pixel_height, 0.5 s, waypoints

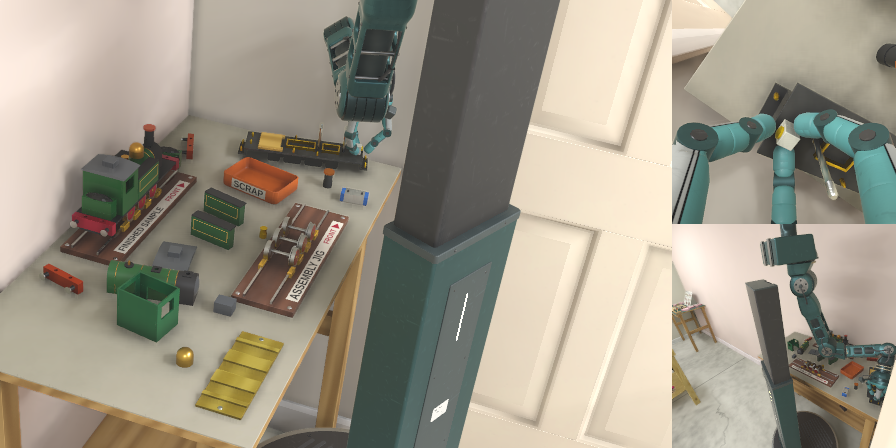R 171 958 1879, -2 100 -3, -100 -2 7, 19, tips 0 -17 152, 16 9 152, -16 9 152. Base. Camera 1013, 7 52 85, 99 -12 0

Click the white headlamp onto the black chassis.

R360140066503501498503t500497501i501500501m499500501 B500500500
